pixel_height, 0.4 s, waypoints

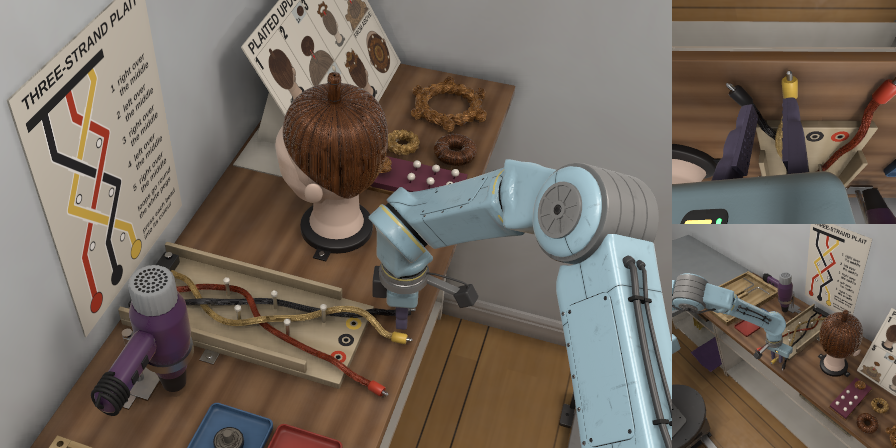R 85 1010 849, 1 100 0, -13 0 -99, 26. Camera 1056, -1 69 72, 100 1 0

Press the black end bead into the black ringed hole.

R394305049503461434500
